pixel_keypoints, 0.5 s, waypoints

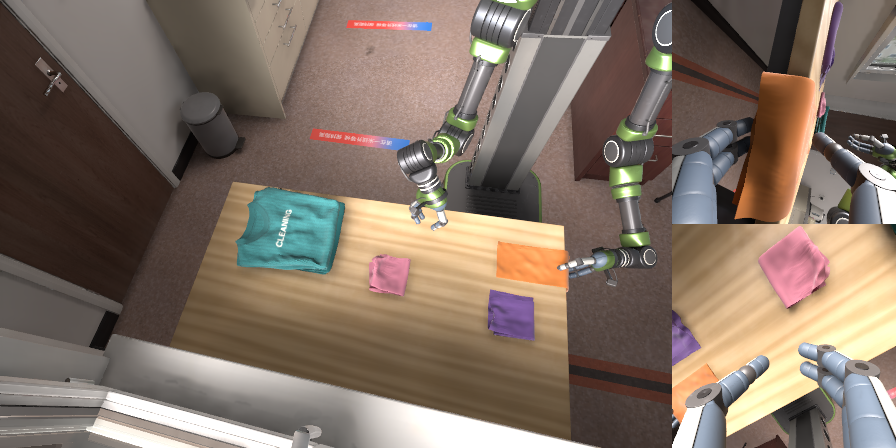R 278 -6 1168, 7 61 79, -73 -51 46, 32, tips 0 -25 145, 12 24 146, -12 24 146. L 733 150 1242, -88 31 35, -45 -35 -82, 62, tips 0 40 146, 12 -39 147, -12 -39 147. Base. Camera 2022, -11 -44 -89

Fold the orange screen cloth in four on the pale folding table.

R594456500597503498581488502t500500500i500500500m500500500 L780546463737557460735567469t500500500i500499500m500500500 B500500500
